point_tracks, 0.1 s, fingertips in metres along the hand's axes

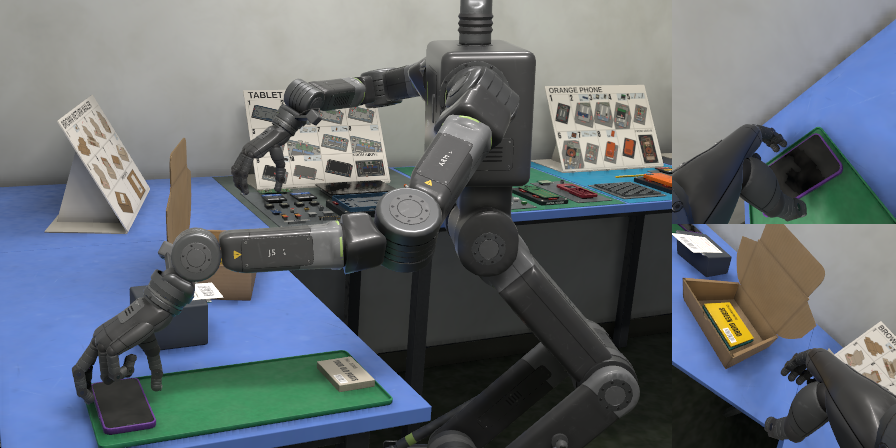R -167 -82 1998, -4 96 28, -90 8 -42, 62, tips 15 8 124, 21 85 125, 4 85 125, -12 86 121, -27 88 109. L -304 232 1271, -4 96 28, 93 -7 37, 80, tips 15 1 125, 24 -94 126, 6 -94 125, -10 -40 66, -21 -39 59. Base. Camera 623, 4 -96 -28
0: (261.2, 133.4, 1.965)
1: (277.5, 185.1, 2.015)
2: (243.0, 187.6, 1.981)
3 thumb: (0.015, 0.008, 0.124)
4 index: (0.021, 0.085, 0.125)
5 middle: (0.004, 0.085, 0.125)
6 ring: (-0.012, 0.086, 0.121)
7 little: (-0.027, 0.088, 0.109)
10: (118.9, 307.4, 1.237)
11: (156.7, 381.2, 1.289)
12: (85.6, 391.0, 1.252)
13 thumb: (0.015, 0.001, 0.125)
14 index: (0.024, -0.094, 0.126)
15 middle: (0.006, -0.094, 0.125)
16 ring: (-0.010, -0.040, 0.066)
17 little: (-0.021, -0.039, 0.059)
base: (0.000, 0.000, 0.000)

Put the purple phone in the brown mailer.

0: (261.3, 133.4, 1.965)
1: (277.5, 185.1, 2.015)
2: (243.2, 187.5, 1.981)
4 index: (0.021, 0.086, 0.125)
6 ring: (-0.012, 0.085, 0.122)
10: (119.7, 313.8, 1.240)
11: (157.3, 387.2, 1.291)
12: (86.2, 397.2, 1.255)
17 little: (-0.021, -0.040, 0.059)
